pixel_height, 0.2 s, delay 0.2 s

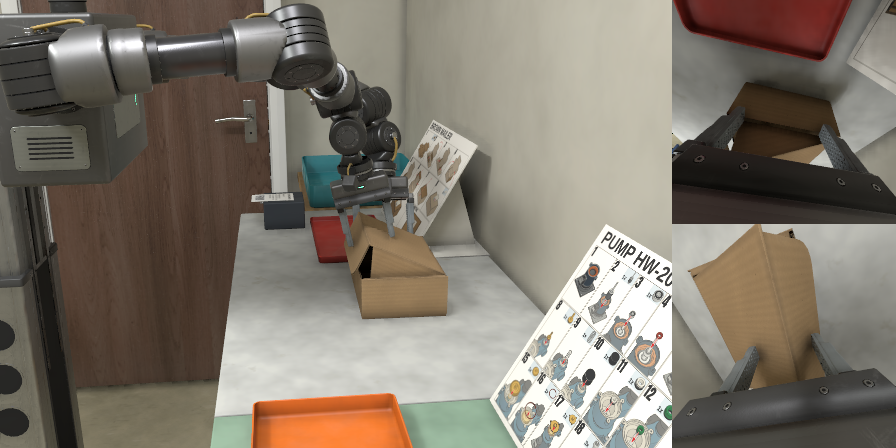R 62 410 1301, 21 98 1, -98 21 -6, 74. L 99 446 1435, 3 92 -39, 100 0 7, 104. Base. Camera 536, 0 28 96, 100 2 0

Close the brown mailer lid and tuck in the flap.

R371230135502499487490 L383235081501500499501 B500500500
